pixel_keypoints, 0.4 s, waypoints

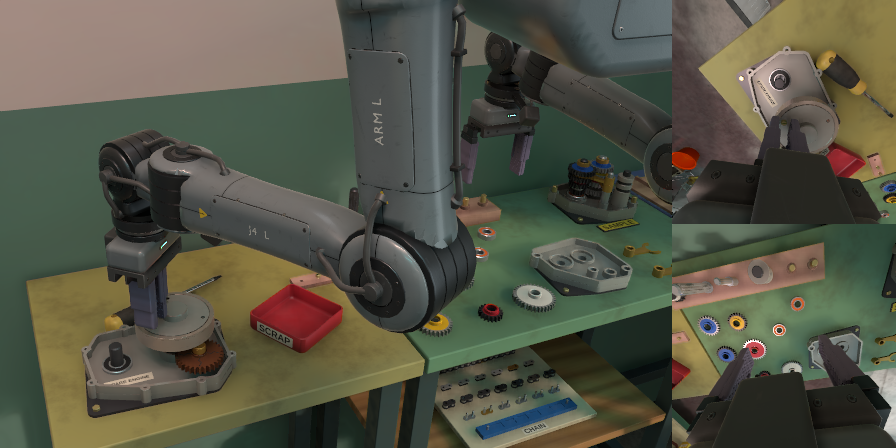R 263 -91 1249, -5 87 50, 91 -16 38, 94. L -237 113 945, -5 87 50, 28 -46 84, 14. Base. Camera 682, 5 -87 -50

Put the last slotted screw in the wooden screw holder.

R665318500 L309522507322635499311647514 B500501500
